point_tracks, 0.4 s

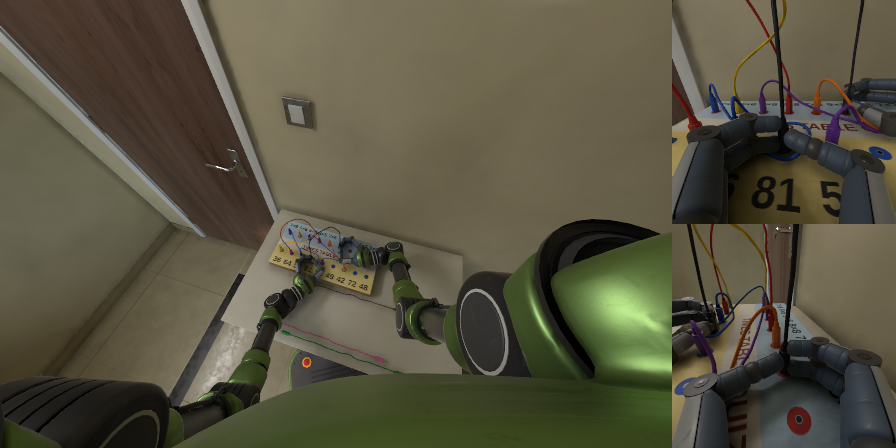R 11 93 963, -84 -36 40, 51 -79 35, 2, tips 0 -9 126, 12 11 130, -12 10 130. L -98 137 934, 21 -81 55, 97 25 -1, 2, tips 0 9 126, 12 -11 131, -12 -10 131. Base. Camera 914, 0 -54 -84
0: (362.5, 256.4, 0.915)
1: (336.3, 246.7, 0.959)
2: (338.9, 242.5, 0.967)
3: (0.000, -0.009, 0.126)
4: (0.012, 0.011, 0.130)
5: (-0.012, 0.010, 0.130)
10: (303.1, 283.4, 0.868)
11: (314.0, 256.5, 0.934)
12: (308.8, 255.2, 0.934)
13: (0.000, 0.009, 0.126)
14: (0.012, -0.011, 0.131)
15: (-0.012, -0.010, 0.131)
base: (0.000, 0.000, 0.000)

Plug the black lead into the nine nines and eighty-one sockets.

0: (362.1, 258.3, 0.923)
1: (336.4, 248.3, 0.968)
2: (338.7, 244.5, 0.975)
3: (0.000, 0.004, 0.118)
4: (0.012, -0.002, 0.123)
5: (-0.012, -0.003, 0.122)
10: (303.4, 284.6, 0.875)
11: (313.9, 257.9, 0.942)
12: (309.3, 256.7, 0.942)
13: (0.000, -0.003, 0.118)
14: (0.012, 0.002, 0.123)
15: (-0.012, 0.003, 0.123)
